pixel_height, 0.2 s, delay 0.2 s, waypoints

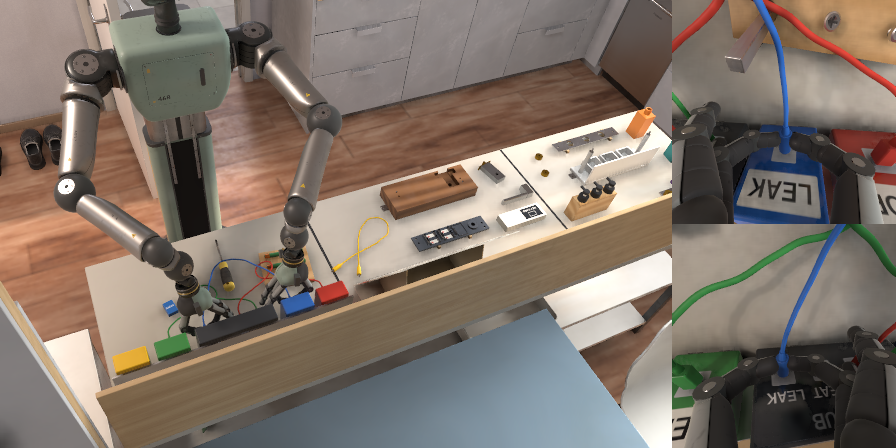R -246 1513 836, 26 93 -26, 86 -10 50, 7, tips 0 -14 129, 23 78 145, 0 10 131, -23 78 145. L -19 1513 937, -2 96 -29, 95 11 30, 7, tips 0 14 129, 23 -78 145, 0 -10 131, -23 -77 145. Base. Camera 1558, 6 77 63, 100 -7 0

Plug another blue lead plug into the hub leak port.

R207329047501501499493t500521484i500500500m500470475r500500500 L290303048499502500493t500479484i500500500m500530475r500500500 B500500500
